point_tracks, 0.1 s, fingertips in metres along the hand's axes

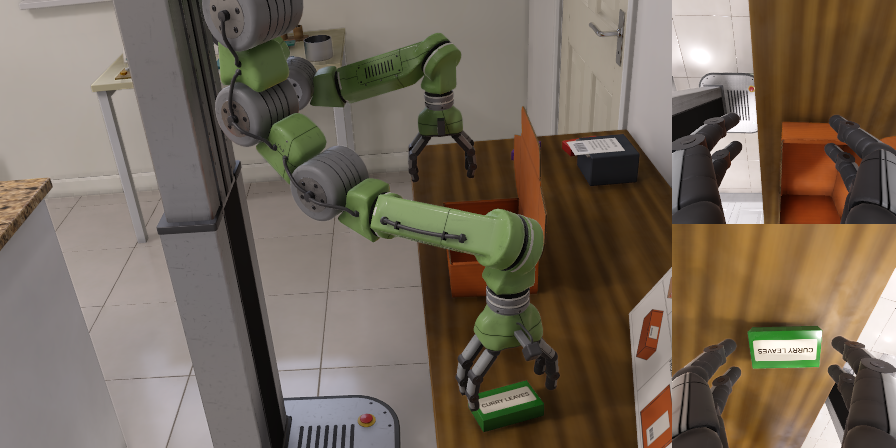R 260 242 1139, 11 87 49, -96 21 -17, 107, tips 19 -61 147, 18 62 148, -18 61 148, -18 -62 148. L 230 -116 1627, 11 87 49, 99 -7 -10, 100, tips 19 58 147, 18 -58 147, -18 -58 147, -18 58 147. Base. Camera 849, -11 -87 -49
0: (506.8, 319.2, 1.081)
1: (545.1, 372.6, 1.150)
2: (467.2, 393.5, 1.128)
3 thumb: (0.019, -0.061, 0.147)
4 index: (0.018, 0.062, 0.148)
5 middle: (-0.018, 0.061, 0.148)
6 ring: (-0.018, -0.062, 0.148)
10: (438.9, 117.6, 1.569)
11: (469.3, 167.3, 1.621)
12: (413.3, 171.4, 1.633)
13 thumb: (0.019, 0.058, 0.147)
14 index: (0.018, -0.058, 0.147)
15 middle: (-0.018, -0.058, 0.147)
16 ring: (-0.018, 0.058, 0.147)
base: (0.000, 0.000, 0.000)

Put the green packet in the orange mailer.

0: (506.4, 333.5, 1.094)
1: (546.3, 385.2, 1.162)
2: (465.8, 407.0, 1.141)
3 thumb: (0.019, -0.064, 0.146)
4 index: (0.018, 0.065, 0.147)
5 middle: (-0.018, 0.064, 0.146)
6 ring: (-0.018, -0.065, 0.147)
10: (439.2, 117.7, 1.568)
11: (469.7, 167.4, 1.621)
12: (413.4, 171.6, 1.633)
13 thumb: (0.019, 0.059, 0.147)
14 index: (0.018, -0.058, 0.146)
15 middle: (-0.018, -0.059, 0.147)
16 ring: (-0.018, 0.059, 0.147)
